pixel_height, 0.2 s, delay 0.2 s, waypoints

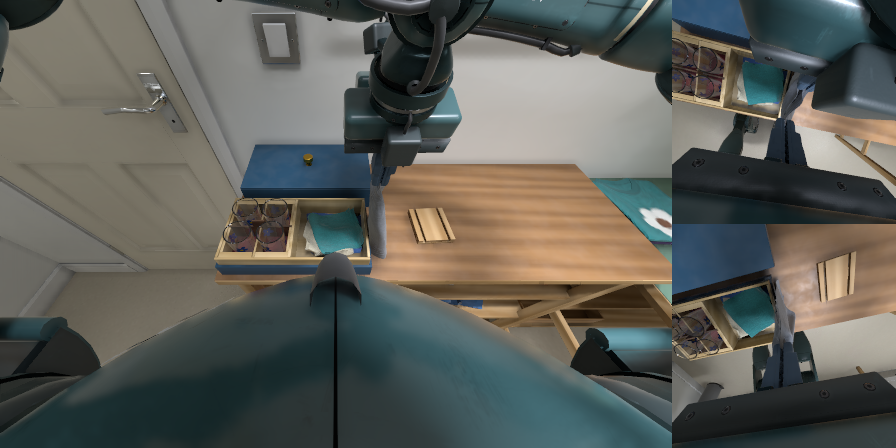R 84 243 316, 0 98 -21, 100 0 0, 2. L 65 224 249, 1 98 21, 100 -1 0, 2. Base. Head 0 54. Camera 475, 0 81 59, 100 0 0

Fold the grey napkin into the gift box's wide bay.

R368163217500499500498 L362181239499499499498 B500500500
